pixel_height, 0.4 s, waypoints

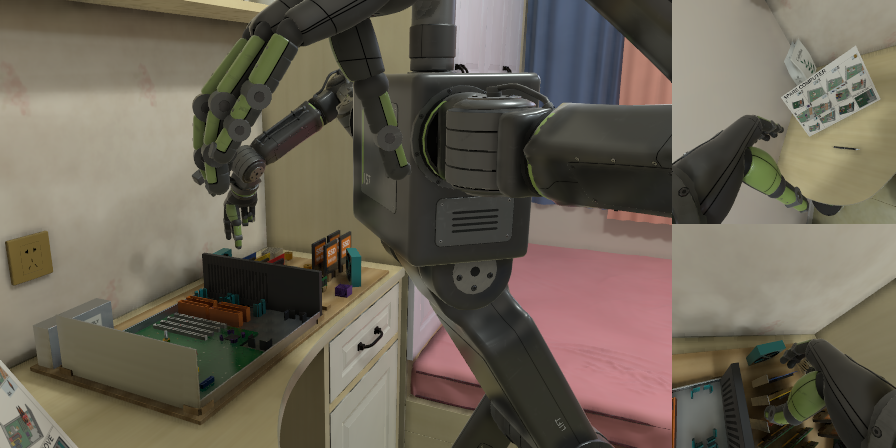R -247 382 1361, -1 100 0, -33 0 94, 68, tips 15 5 125, 24 88 126, 6 89 125, -10 40 66, -21 39 60. L -17 57 374, -1 100 1, 97 0 24, 96, tips 15 12 123, 21 -106 124, 4 -106 125, -13 -107 122, -28 -104 102. Base. Camera 531, 0 25 97, 100 1 0

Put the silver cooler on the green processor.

R256235125499556499499t500500500i500500500m500500500r500500500l501500500 L309164474 B500500500
